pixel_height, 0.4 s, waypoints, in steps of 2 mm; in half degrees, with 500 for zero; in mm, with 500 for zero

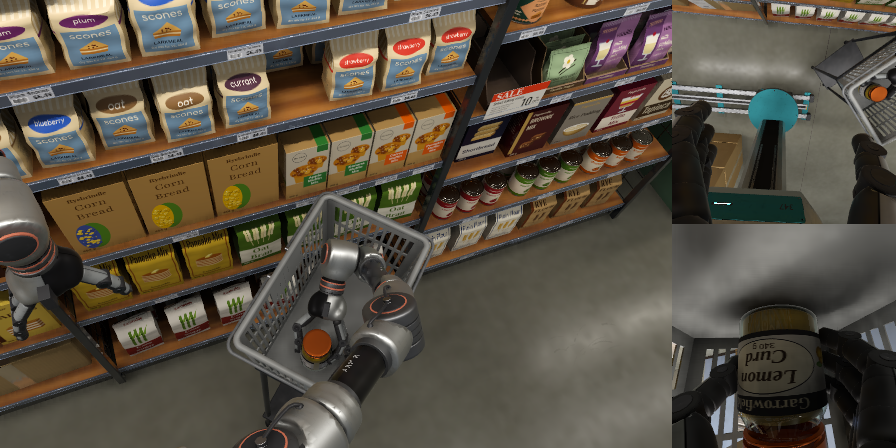R 55 1323 434, -17 61 -77, 98 0 -22, 65, tips 0 -45 145, 23 38 147, 0 38 146, -23 34 146. L -333 819 333, 0 100 0, 93 0 37, 126, tips 0 76 145, 23 -74 147, 0 -74 147, -23 -74 147. Camera 2050, 6 86 51, 100 -7 0

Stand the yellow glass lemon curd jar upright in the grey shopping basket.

R316349363500501500485t500529494i500482497m500482497r500484497 L070302616
